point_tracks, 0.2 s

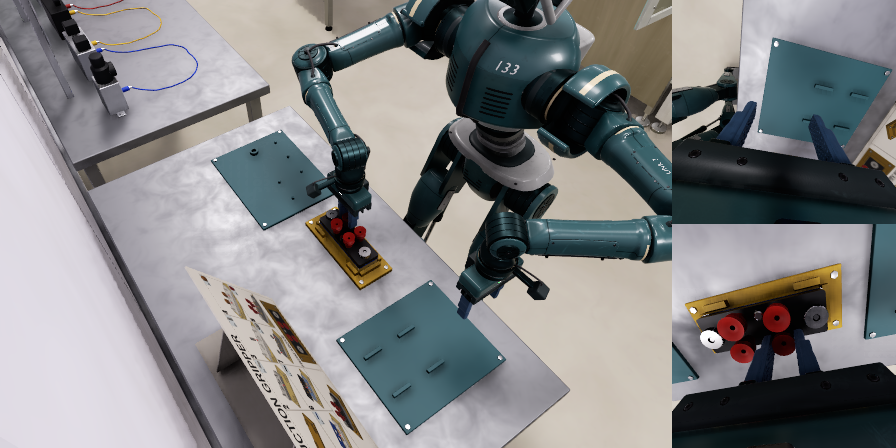R 29 -14 1236, 0 62 78, -57 -64 51, 26. L 273 148 993, 0 62 78, -82 44 -35, 69. Base. Camera 1035, 0 -62 -78
0: (348.1, 182.9, 1.142)
1: (352.7, 223.5, 1.224)
2: (341.6, 211.2, 1.248)
10: (492.2, 265.4, 0.899)
11: (460.4, 312.1, 0.977)
12: (494.2, 289.1, 1.008)
base: (0.000, 0.000, 0.000)

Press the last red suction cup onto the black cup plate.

0: (347.9, 182.2, 1.141)
1: (351.4, 221.5, 1.225)
2: (342.9, 212.1, 1.243)
10: (492.2, 265.3, 0.898)
11: (460.4, 312.1, 0.977)
12: (494.2, 289.0, 1.008)
